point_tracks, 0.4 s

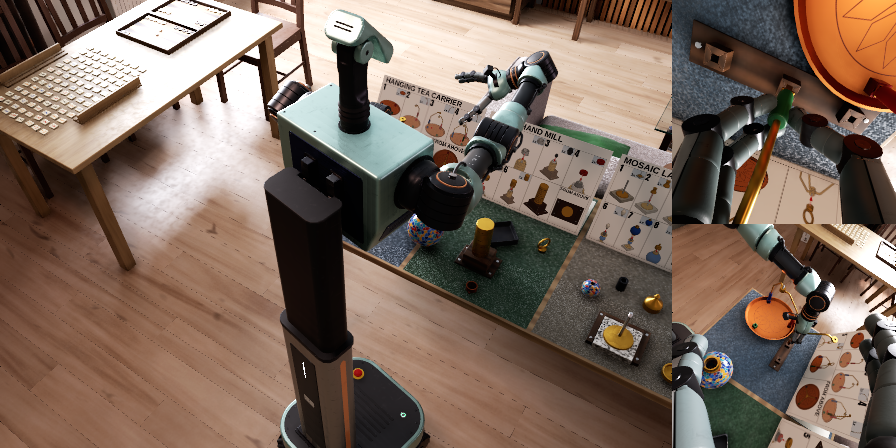R 368 -364 1752, -77 23 59, 4 -91 40, 126, tips 0 -75 146, 12 74 147, -12 74 147. L 172 -211 2192, 13 68 72, -96 -9 26, 3, tips 0 11 145, 12 -14 147, -12 -6 145. Base. Camera 1546, -5 -69 -73
0: (500.2, 82.7, 1.681)
1: (462.6, 119.0, 1.723)
2: (460.5, 77.2, 1.782)
3: (0.000, -0.075, 0.146)
4: (0.012, 0.074, 0.147)
5: (-0.012, 0.074, 0.147)
10: (379.8, 139.2, 2.105)
11: (379.3, 164.6, 2.195)
12: (385.6, 165.0, 2.189)
13: (0.000, 0.011, 0.145)
14: (0.012, -0.014, 0.147)
15: (-0.012, -0.006, 0.145)
base: (0.000, 0.000, 0.000)

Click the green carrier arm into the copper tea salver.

0: (500.0, 82.8, 1.680)
1: (462.5, 119.1, 1.722)
2: (460.3, 77.3, 1.781)
10: (372.5, 144.6, 2.045)
11: (372.0, 170.2, 2.136)
12: (377.5, 169.1, 2.137)
13: (0.000, -0.004, 0.138)
14: (0.012, 0.001, 0.141)
15: (-0.012, 0.001, 0.143)
